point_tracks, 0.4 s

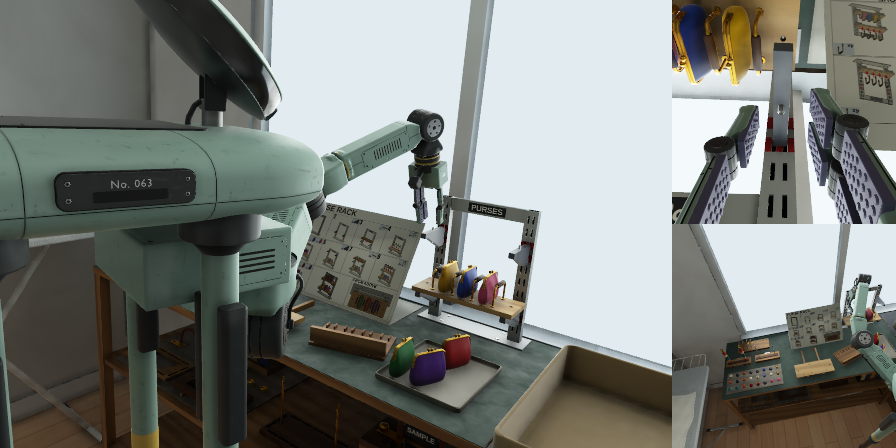R 247 -22 1338, 14 87 47, -80 -17 57, 37. Base. Camera 1354, 6 -97 -23
0: (427.1, 172.3, 1.282)
1: (439.7, 216.4, 1.322)
2: (419.9, 212.8, 1.354)
base: (0.000, 0.000, 0.000)

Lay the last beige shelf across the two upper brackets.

0: (424.4, 166.7, 1.269)
1: (446.9, 213.3, 1.295)
2: (406.2, 206.5, 1.355)
